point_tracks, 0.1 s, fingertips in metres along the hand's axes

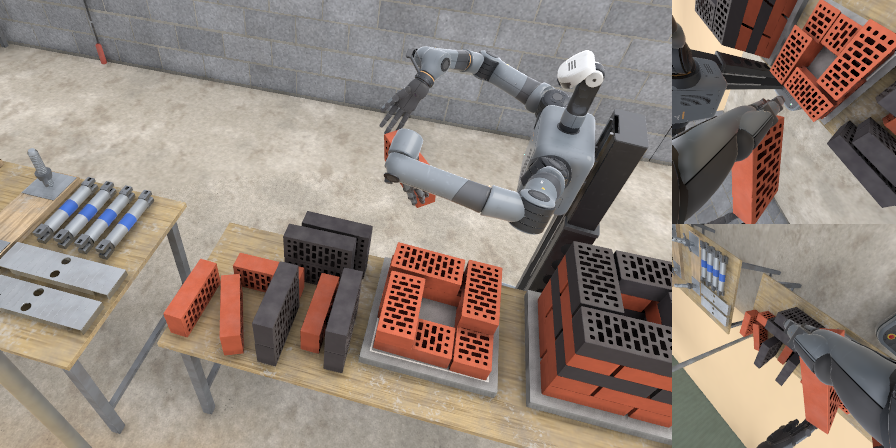R 187 -358 1489, -49 64 -60, -32 51 80, 27, tips 58 103 74, 33 142 97, 6 149 106, -23 153 85. L 176 -119 1401, -44 12 89, -84 -41 -36, 28, tips 58 -103 74, 33 -142 96, 6 -153 101, -22 -145 96. Base. Camera 1455, 5 -69 -72
0: (408.8, 92.5, 1.561)
1: (397.0, 105.0, 1.470)
2: (390.9, 115.3, 1.507)
3 thumb: (0.058, 0.103, 0.074)
4 index: (0.033, 0.142, 0.097)
5 middle: (0.006, 0.149, 0.106)
6 ring: (-0.023, 0.153, 0.085)
10: (418.0, 174.7, 1.294)
11: (387.6, 179.5, 1.393)
12: (400.3, 186.5, 1.410)
13 thumb: (0.058, -0.103, 0.074)
14 index: (0.033, -0.142, 0.096)
15 middle: (0.006, -0.153, 0.101)
16 ring: (-0.022, -0.145, 0.096)
base: (0.000, 0.000, 0.000)

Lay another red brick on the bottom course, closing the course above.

0: (410.9, 95.4, 1.549)
1: (398.9, 104.7, 1.454)
2: (393.3, 116.3, 1.488)
4 index: (0.033, 0.143, 0.096)
5 middle: (0.006, 0.153, 0.102)
6 ring: (-0.019, 0.119, 0.117)
10: (417.6, 170.2, 1.300)
11: (385.9, 176.2, 1.394)
12: (398.5, 181.9, 1.414)
14 index: (0.033, -0.142, 0.097)
15 middle: (0.006, -0.153, 0.102)
16 ring: (-0.019, -0.122, 0.115)
base: (-0.003, 0.000, 0.001)
